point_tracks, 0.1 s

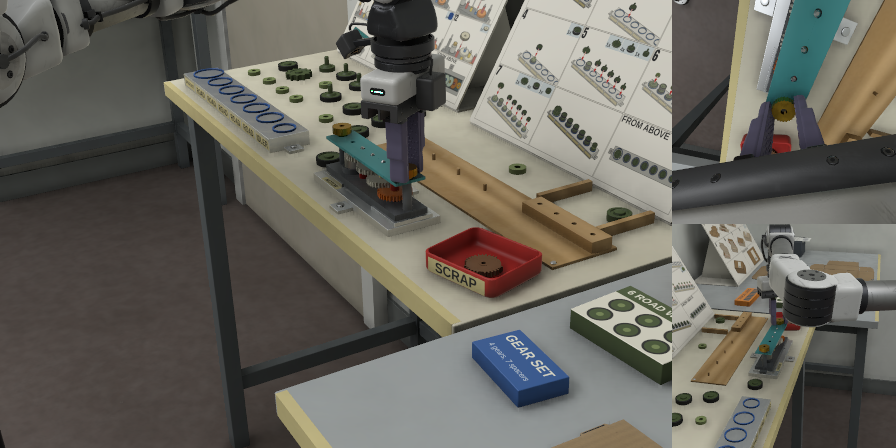R 82 -67 1130, 6 90 43, 55 -39 74, 23. Camera 508, -6 -90 -43
0: (402.5, 64.6, 1.079)
1: (396.2, 171.9, 1.114)
2: (414.8, 159.1, 1.146)

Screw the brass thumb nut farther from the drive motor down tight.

0: (402.5, 64.6, 1.079)
1: (394.0, 173.7, 1.110)
2: (416.9, 157.5, 1.150)
